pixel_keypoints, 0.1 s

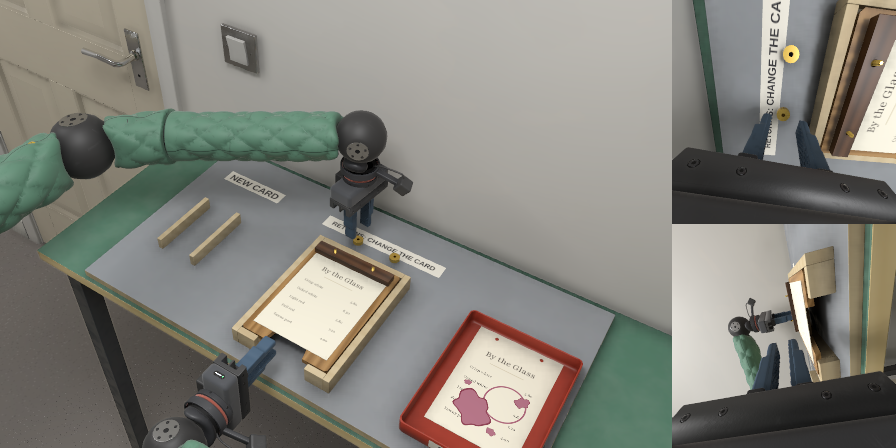R -108 196 1140, 55 -55 63, -3 74 67, 13. L 42 3 1381, 0 72 69, -65 53 -55, 34. Base. Camera 1026, 0 -72 -69

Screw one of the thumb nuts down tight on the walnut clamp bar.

R380767500 L523431503512514503530492503 B500500500
